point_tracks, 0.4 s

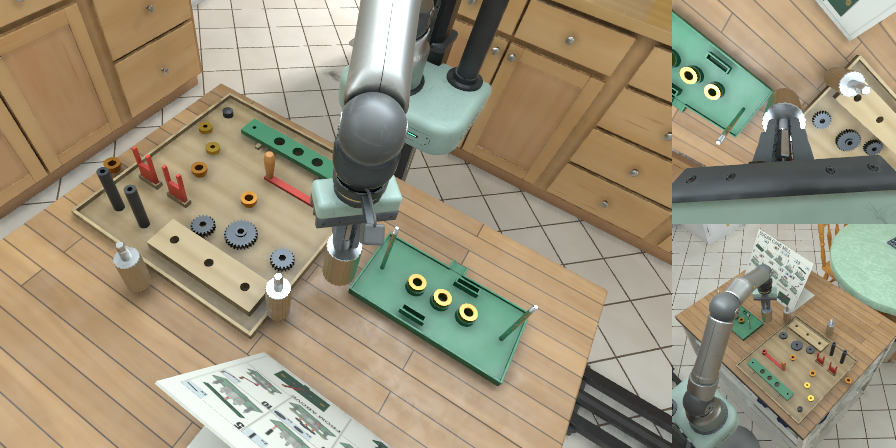R 15 24 671, -11 57 81, -97 11 -21, 15. Base. Camera 718, 10 -58 -81
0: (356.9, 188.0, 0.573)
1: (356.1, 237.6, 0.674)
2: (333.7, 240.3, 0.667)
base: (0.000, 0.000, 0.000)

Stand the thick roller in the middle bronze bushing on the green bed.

0: (432.2, 197.6, 0.571)
1: (415.5, 246.5, 0.670)
2: (402.9, 248.0, 0.666)
